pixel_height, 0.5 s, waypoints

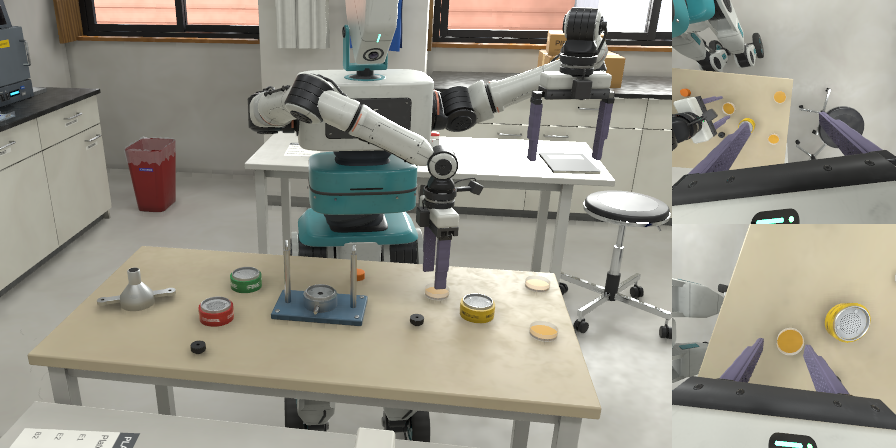R 217 648 1289, 0 100 0, 17 0 -99, 75. L 476 377 1307, 0 100 0, 100 0 8, 128. Base. Camera 693, 0 38 93, 100 0 0

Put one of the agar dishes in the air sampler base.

R437281030499500500500 L564152316500500500500 B500500500
